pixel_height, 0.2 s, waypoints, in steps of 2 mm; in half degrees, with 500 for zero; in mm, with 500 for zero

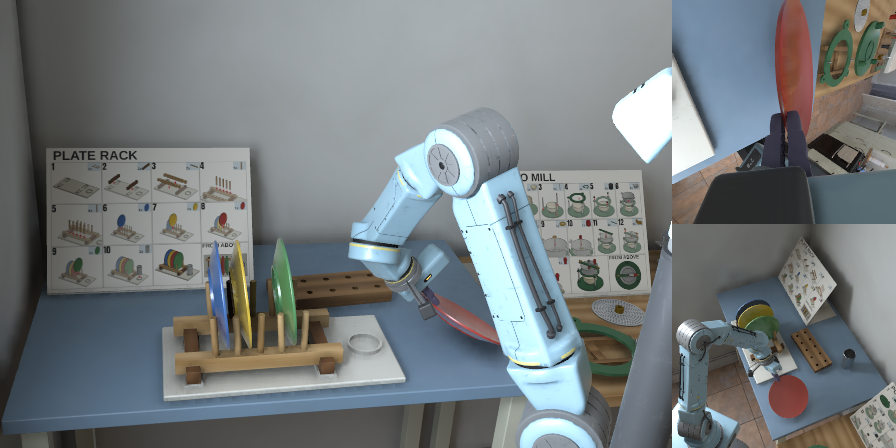R 214 675 1200, 59 74 32, 66 -67 34, 4. Camera 1638, 3 40 92, 100 -6 0

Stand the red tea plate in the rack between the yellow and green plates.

R429296488500500500496
